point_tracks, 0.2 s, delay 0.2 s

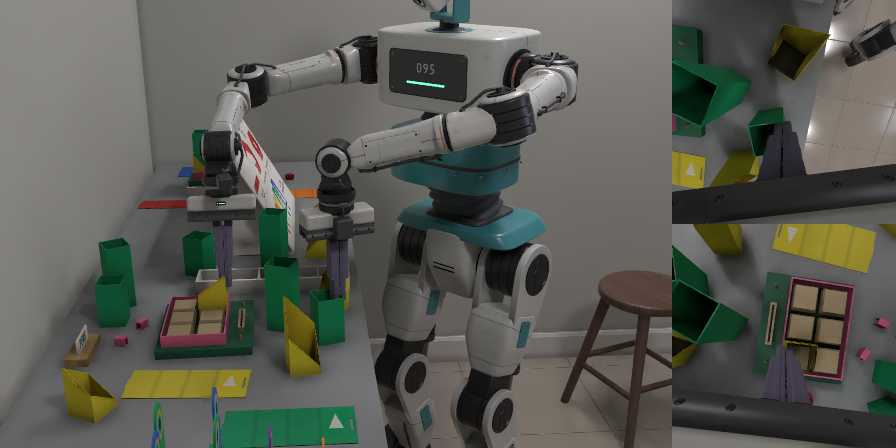R -215 110 1587, 4 100 8, -100 4 -6, 0. L 4 129 1518, 2 94 33, 94 -13 31, 0. Base. Camera 719, -2 -94 -34
0: (221.6, 218.0, 1.576)
1: (229.8, 279.3, 1.587)
2: (219.4, 279.7, 1.586)
10: (335.9, 231.5, 1.478)
11: (342.1, 291.3, 1.522)
12: (331.8, 292.9, 1.515)
base: (0.000, 0.000, 0.000)

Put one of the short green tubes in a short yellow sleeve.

0: (221.7, 218.5, 1.577)
1: (233.6, 279.6, 1.588)
2: (215.7, 280.4, 1.586)
10: (335.9, 231.5, 1.478)
11: (342.0, 291.3, 1.521)
12: (331.9, 292.9, 1.515)
